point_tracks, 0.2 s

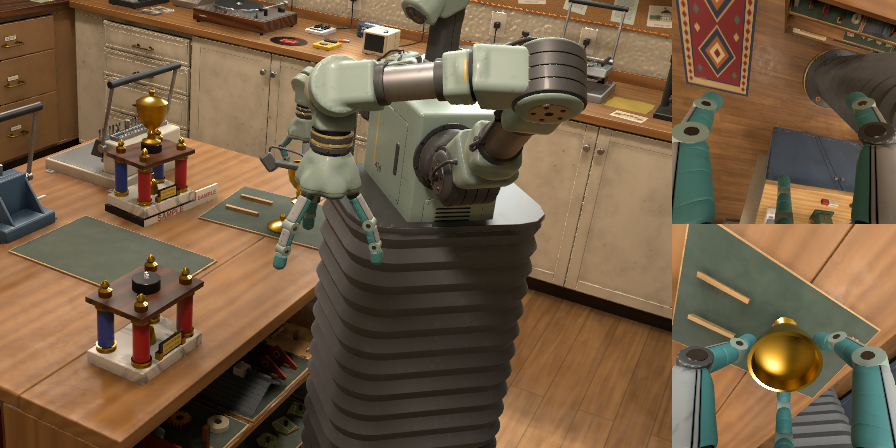R -94 -155 2430, -10 91 41, 92 24 -31, 72, tips 0 -43 146, 39 22 146, -39 22 146. L -21 31 1289, -9 91 41, -27 -42 87, 142, tips 0 82 147, 71 -41 147, -71 -41 147. Base. Camera 1019, 9 -91 -41
0: (304.5, 125.4, 2.380)
1: (285.9, 163.2, 2.444)
2: (316.2, 170.5, 2.416)
3: (0.000, -0.043, 0.146)
4: (0.039, 0.022, 0.146)
5: (-0.039, 0.022, 0.146)
10: (327.9, 167.8, 1.240)
11: (307.7, 221.1, 1.359)
12: (335.7, 270.2, 1.219)
13: (0.000, 0.082, 0.147)
14: (0.071, -0.041, 0.147)
15: (-0.071, -0.041, 0.147)
base: (0.000, 0.000, 0.000)

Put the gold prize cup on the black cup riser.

0: (295.0, 118.8, 2.300)
1: (277.1, 160.4, 2.349)
2: (306.0, 163.3, 2.349)
3: (0.000, -0.013, 0.136)
4: (-0.001, 0.000, 0.128)
5: (0.001, 0.000, 0.128)
10: (327.9, 168.4, 1.239)
11: (307.6, 221.5, 1.359)
12: (335.6, 271.0, 1.218)
